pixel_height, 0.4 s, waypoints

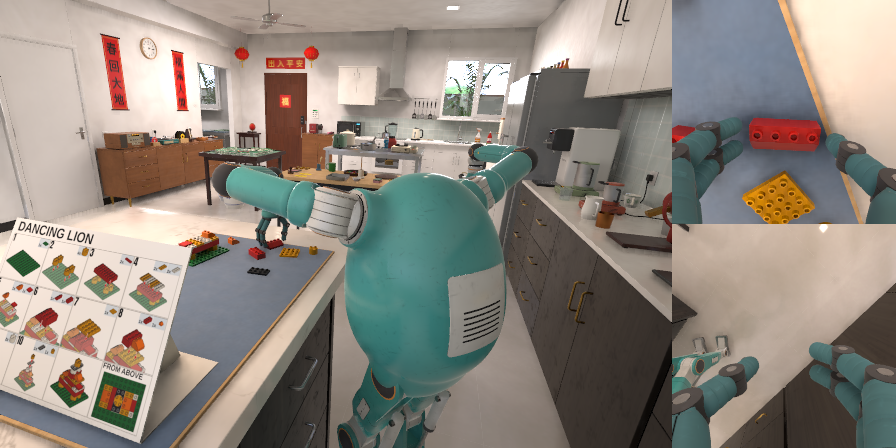R 607 382 1502, 1 100 -1, 88 -1 47, 45, tips 0 -32 146, 12 30 146, -12 31 147. L -214 467 1219, 0 100 -1, 68 1 73, 75, tips 0 47 145, 12 -45 147, -12 -45 147. Base. Camera 502, 1 31 95, 100 -4 0

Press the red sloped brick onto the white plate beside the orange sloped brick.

R469205120500500500499t500500500i500500500m500500500 L273241028500500500485t500492500i500508500m500508500
